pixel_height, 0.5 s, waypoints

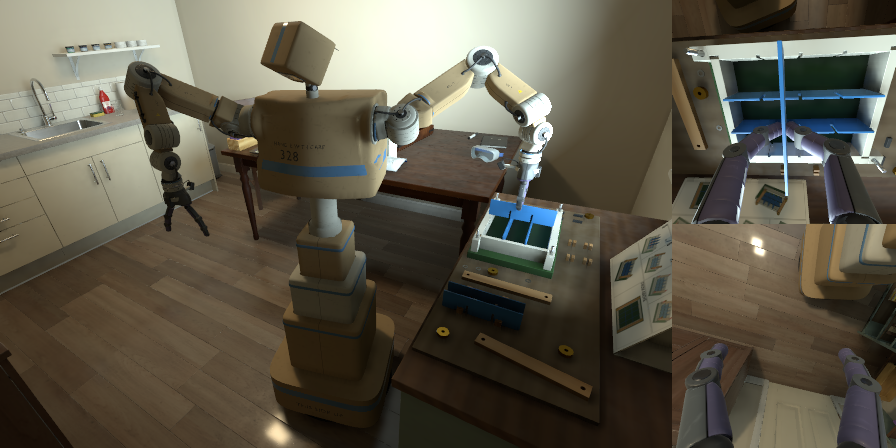R -519 565 1006, 0 100 0, 95 0 -30, 126, tips 0 -74 146, 0 74 147. L 559 553 1034, -2 100 -5, 53 5 85, 0, tips 0 8 145, 0 -7 146. Base. Camera 713, -3 49 87, 100 6 0

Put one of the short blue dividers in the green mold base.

R186229148 L520203155500500500500t500485493i500522488 B500500500
